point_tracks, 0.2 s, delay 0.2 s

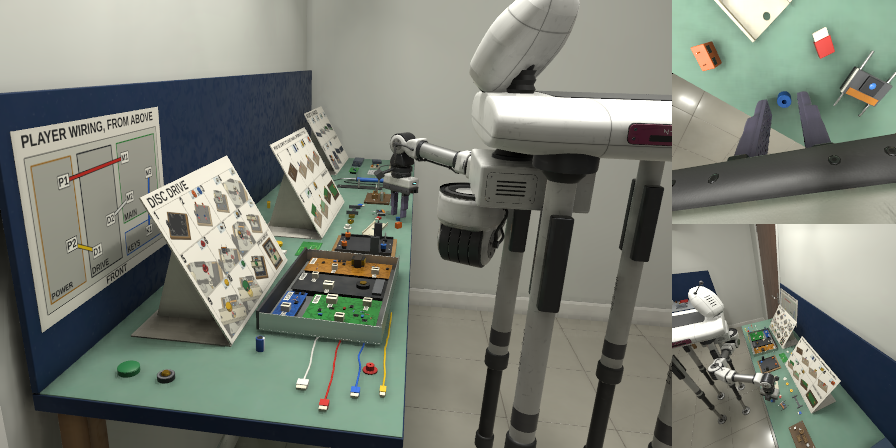R 202 -37 1699, -3 95 30, -65 -24 72, 29. Base. Camera 1312, 2 -95 -30
0: (400.1, 175.1, 1.663)
1: (403.3, 213.3, 1.682)
2: (392.2, 209.8, 1.717)
base: (0.000, 0.000, 0.000)

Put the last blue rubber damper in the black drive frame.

0: (399.9, 178.8, 1.667)
1: (403.0, 216.9, 1.685)
2: (392.0, 213.4, 1.720)
